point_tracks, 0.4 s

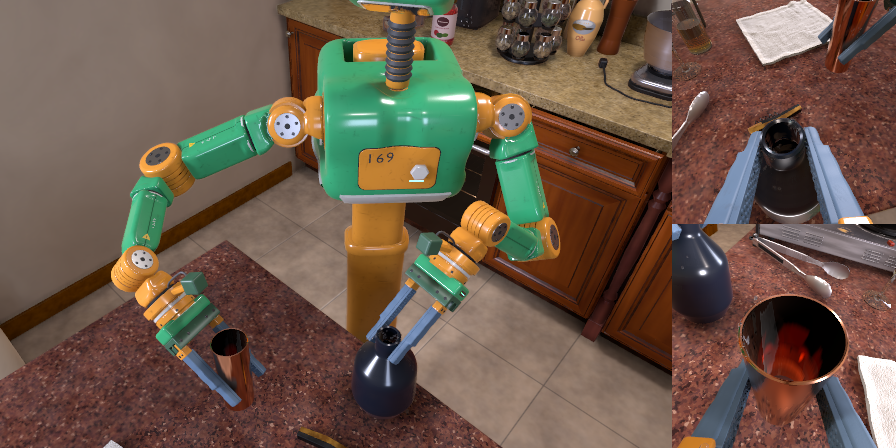R -133 230 756, 69 73 3, -50 50 -71, 48. L 73 176 760, -63 78 3, -61 -52 61, 37. Camera 1695, 0 -75 -66
0: (186.2, 322.0, 0.752)
1: (257.8, 365.0, 0.780)
2: (228.7, 398.8, 0.732)
10: (437.0, 280.1, 0.757)
11: (372.2, 331.0, 0.778)
12: (398.1, 356.6, 0.743)

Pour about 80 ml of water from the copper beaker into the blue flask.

0: (157.6, 328.3, 0.793)
1: (219.9, 378.3, 0.810)
2: (189.2, 404.3, 0.778)
10: (436.6, 280.6, 0.756)
11: (374.2, 333.7, 0.775)
12: (395.6, 355.0, 0.747)
